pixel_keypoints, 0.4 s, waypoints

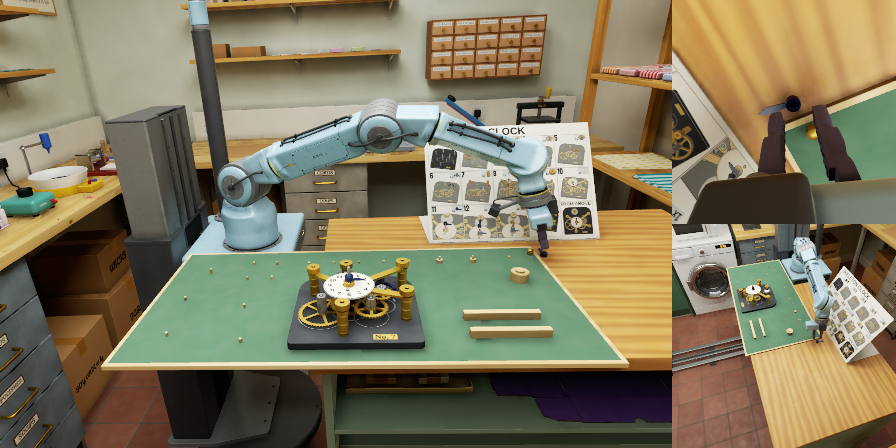R 481 33 1025, 31 91 27, -28 36 -89, 25. Base. Camera 482, -5 -92 -38

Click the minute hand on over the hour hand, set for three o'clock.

R698451495705517498708530498 B500500500
